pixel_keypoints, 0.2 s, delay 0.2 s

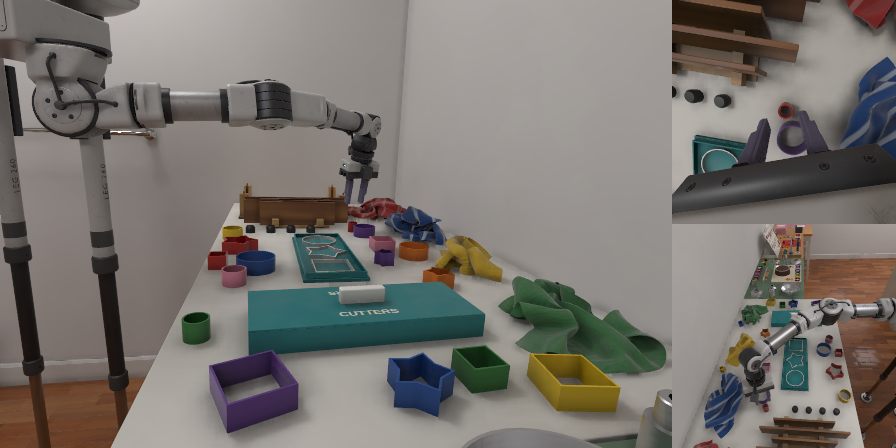R 56 -76 1179, -15 91 38, 85 -8 53, 40. Base. Camera 272, 4 -98 -21

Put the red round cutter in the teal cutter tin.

R523439513508494512524492512 B500500500
